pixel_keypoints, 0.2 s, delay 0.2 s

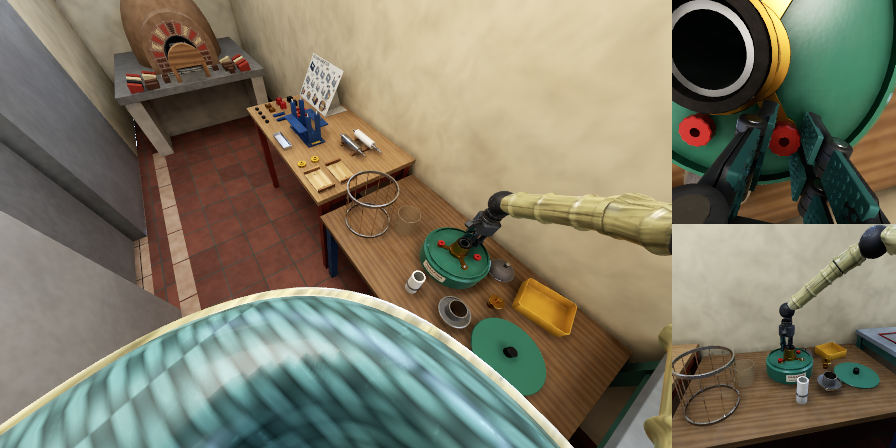R 576 69 956, 0 60 80, 14 -79 60, 22. Base. Camera 1620, 0 -61 -80

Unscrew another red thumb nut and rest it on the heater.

R649496496637525503630518490
